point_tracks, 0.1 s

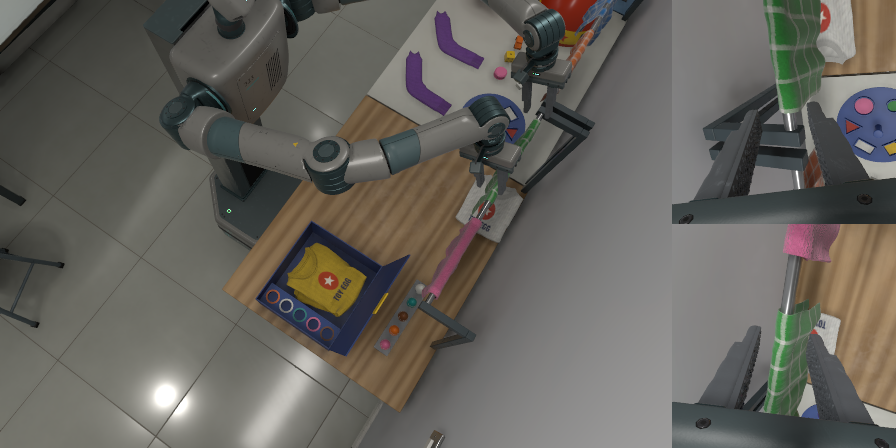R 392 -98 1199, 30 47 83, -78 -38 50, 45. L 537 -304 1263, 30 48 82, -78 -37 50, 45. Base. Camera 1586, 1 -30 -95
0: (488.7, 156.2, 1.099)
1: (502.5, 188.5, 1.182)
2: (478.1, 179.7, 1.215)
10: (539.2, 75.5, 1.164)
11: (524.8, 105.7, 1.280)
12: (549.3, 111.9, 1.246)
base: (0.000, 0.000, 0.000)

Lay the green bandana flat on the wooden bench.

0: (488.7, 160.6, 1.113)
1: (502.0, 192.1, 1.197)
2: (478.4, 183.5, 1.228)
10: (544.8, 82.1, 1.172)
11: (526.2, 109.3, 1.290)
12: (548.9, 116.9, 1.264)
